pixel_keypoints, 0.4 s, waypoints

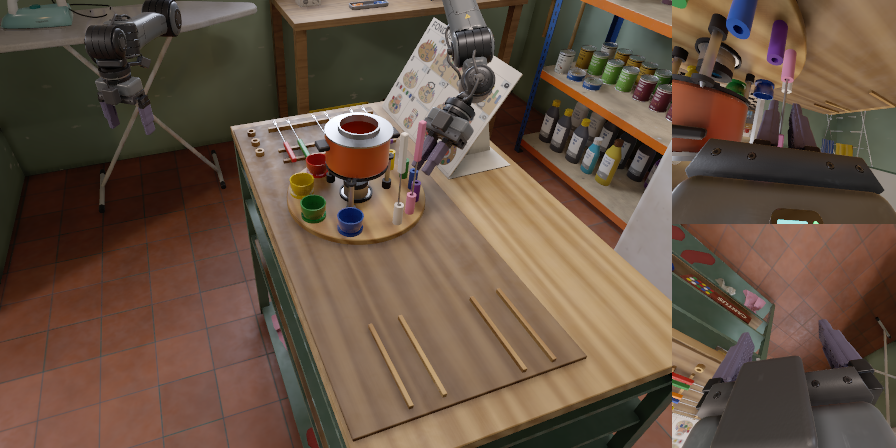R -515 -249 1219, 0 76 65, -95 -20 22, 94. L 189 -127 1054, -54 84 7, 67 48 -56, 17. Base. Camera 735, 0 -76 -65

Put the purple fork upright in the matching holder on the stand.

R282284500 L628297476605375475589364479 B500500500
